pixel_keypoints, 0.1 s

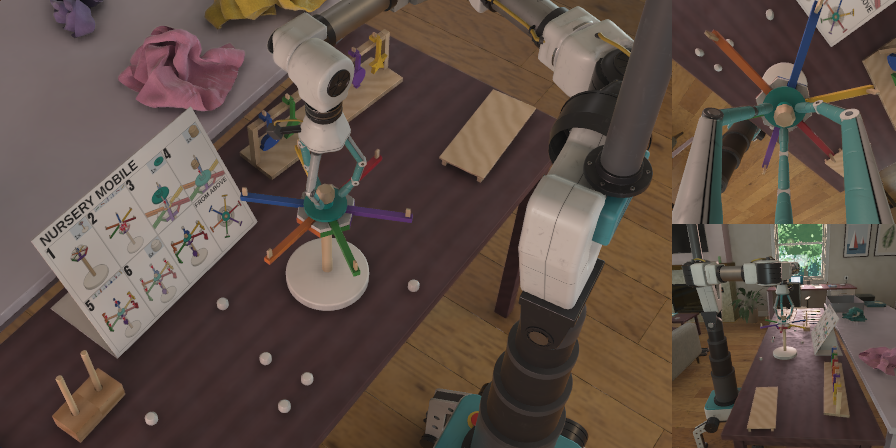R -17 -55 1700, 1 61 79, 39 -73 56, 40, tips 0 -26 199, 23 13 199, -23 13 200. Base. Camera 1574, -1 -61 -79

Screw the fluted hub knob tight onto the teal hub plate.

R488384500493469501486434500t500500500i500500500m500500500
